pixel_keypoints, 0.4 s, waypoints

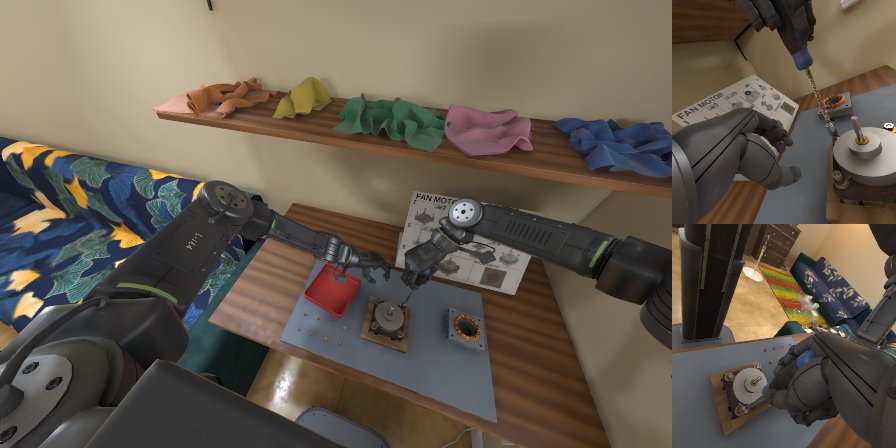R 202 146 560, 4 76 65, -96 22 -20, 19, tips 15 20 104, 19 49 103, 6 53 105, -9 36 47, -18 35 43. L 135 169 691, 39 75 53, -91 41 9, 26, tips 12 -20 104, 20 -59 106, 5 -58 105, -8 -34 55, -18 -33 50. Base. Camera 753, 0 -70 -71

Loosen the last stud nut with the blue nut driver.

R592534503582586487572579518t493512497i500500500m499492497r501498500l501499501 L530540499534585500551575499t500500500i500500499m500500500r500500499l500500499 B500500500
